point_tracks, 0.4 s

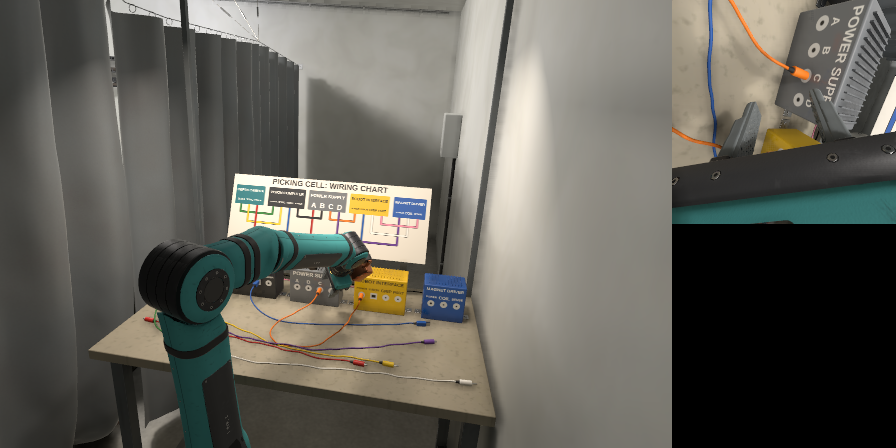R -23 193 1353, -27 54 79, -32 -83 46, 54. Base. Camera 721, 3 -95 -31
0: (338.2, 266.8, 1.257)
1: (331.5, 295.2, 1.336)
2: (324.0, 274.2, 1.370)
base: (0.000, 0.000, 0.000)

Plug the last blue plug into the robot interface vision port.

0: (352.1, 262.1, 1.258)
1: (355.2, 297.1, 1.314)
2: (347.4, 279.1, 1.366)
